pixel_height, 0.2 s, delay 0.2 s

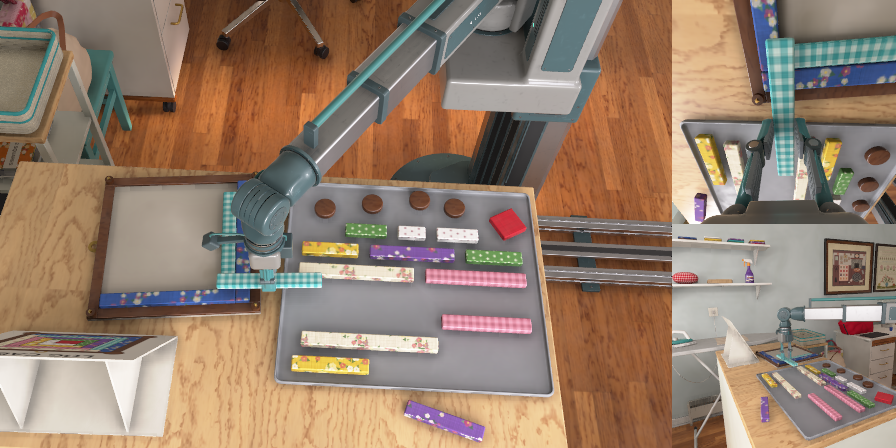R -91 1154 620, 1 100 0, -3 0 100, 27. Camera 1220, 2 84 54, 100 -3 0

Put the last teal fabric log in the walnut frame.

R202272062500498501490
